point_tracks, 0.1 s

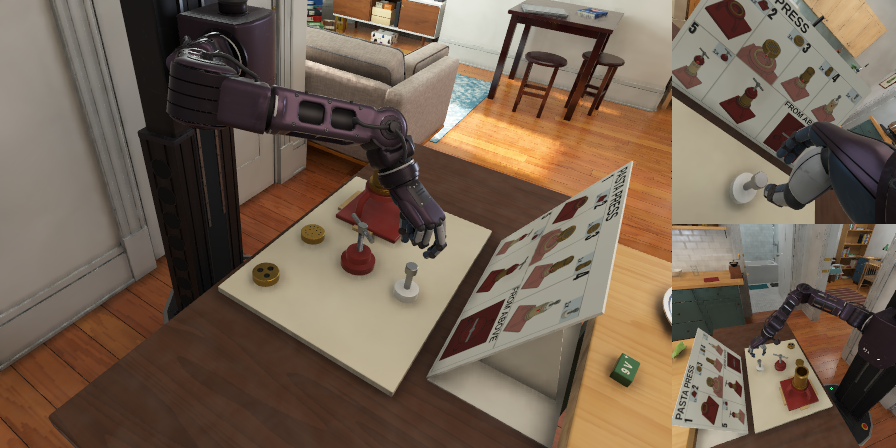R 137 33 740, -8 78 61, 76 44 -47, 34, tips 13 16 104, 20 63 105, 5 63 105, -8 34 56, -18 33 50. Base. Camera 1449, 7 -79 -61
0: (431.6, 182.7, 0.667)
1: (403.0, 235.2, 0.753)
2: (430.3, 250.1, 0.728)
3: (0.013, 0.016, 0.104)
4: (0.020, 0.063, 0.105)
5: (0.005, 0.063, 0.105)
6: (-0.008, 0.034, 0.056)
7: (-0.018, 0.033, 0.050)
base: (0.000, 0.000, 0.000)

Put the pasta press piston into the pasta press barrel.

0: (429.5, 191.3, 0.675)
1: (401.6, 242.6, 0.761)
2: (429.3, 256.9, 0.736)
3: (0.013, 0.017, 0.104)
4: (0.020, 0.063, 0.106)
7: (-0.018, 0.033, 0.051)
